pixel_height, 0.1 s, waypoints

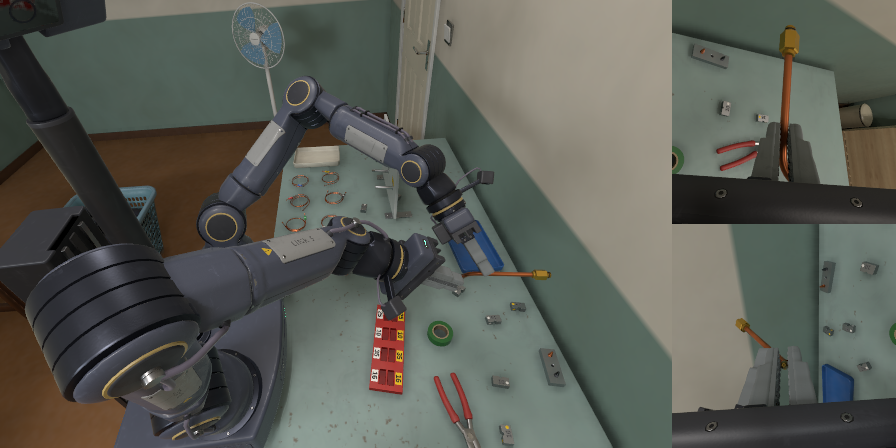R 173 496 383, 84 54 8, -53 84 -3, 7. L 246 516 427, 48 65 -59, -15 -60 -78, 7. Base. Camera 835, -4 67 74, 100 6 0

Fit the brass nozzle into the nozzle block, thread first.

R451281339481487484493 L484266320501500499493 B500500500
